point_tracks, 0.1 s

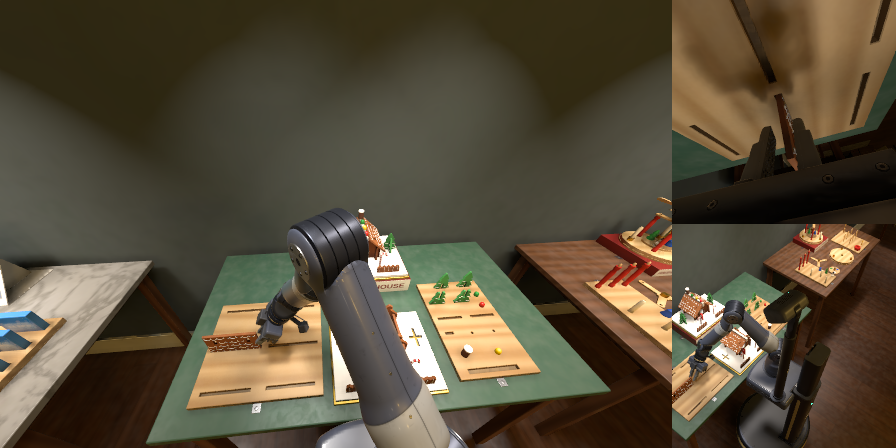R -236 351 705, -54 71 45, 8 58 -81, 22. Base. Camera 782, 0 -81 -59
0: (276.0, 314.7, 0.650)
1: (261.1, 328.3, 0.722)
2: (258.6, 341.5, 0.688)
base: (0.000, 0.000, 0.000)

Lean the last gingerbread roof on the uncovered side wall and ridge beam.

0: (272.7, 318.7, 0.660)
1: (258.4, 331.6, 0.731)
2: (255.7, 344.8, 0.697)
